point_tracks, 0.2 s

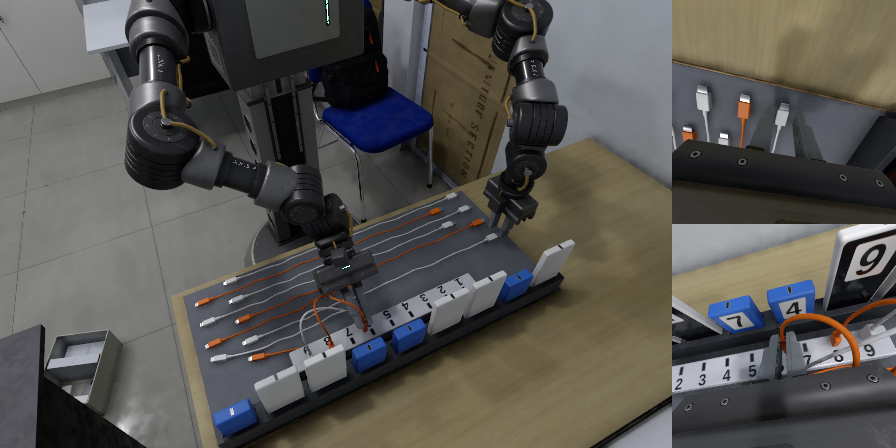R 50 180 765, 36 93 0, -91 34 -25, 8. L 385 8 964, 4 68 74, 42 66 -63, 25. Base. Camera 1529, -5 -67 -74
0: (339.2, 259.2, 0.766)
1: (368.4, 315.9, 0.769)
2: (355.2, 321.9, 0.762)
10: (511.7, 189.3, 0.876)
11: (504.0, 232.9, 0.950)
12: (491.4, 220.4, 0.978)
base: (0.000, 0.000, 0.000)

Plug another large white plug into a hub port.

0: (334.0, 262.5, 0.764)
1: (361.5, 320.1, 0.766)
2: (352.0, 324.5, 0.761)
10: (510.7, 192.3, 0.882)
11: (503.1, 235.4, 0.957)
12: (490.6, 222.9, 0.985)
